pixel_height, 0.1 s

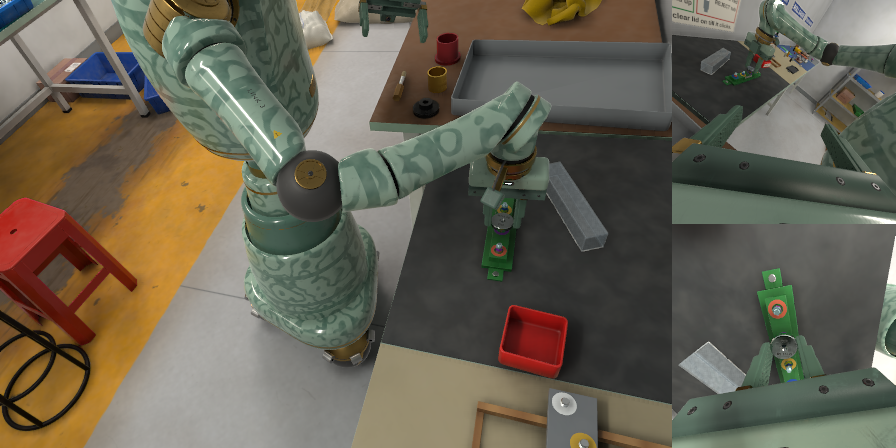R 167 633 535, 0 100 0, -96 0 27, 35. L 32 483 934, -3 28 -96, -95 -31 -6, 110. Base. Camera 682, -14 74 66, 98 18 0

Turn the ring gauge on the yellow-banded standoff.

R502218047500500500512 L394031199 B500500500
